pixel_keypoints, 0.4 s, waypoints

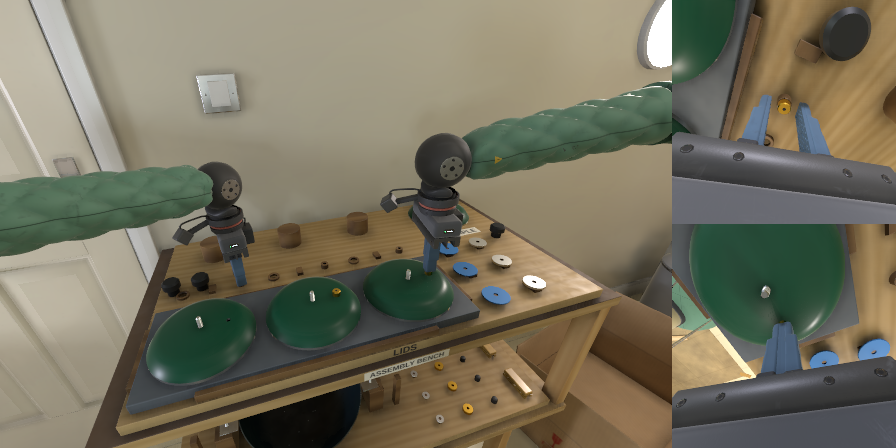R 184 79 605, 5 88 47, -11 -47 88, 0. L -211 112 673, 5 88 47, -44 -41 80, 30. Base. Camera 455, -4 -88 -47

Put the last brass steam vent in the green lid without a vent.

R598488514593573511589564511 L392503501402570488404579514 B500500500
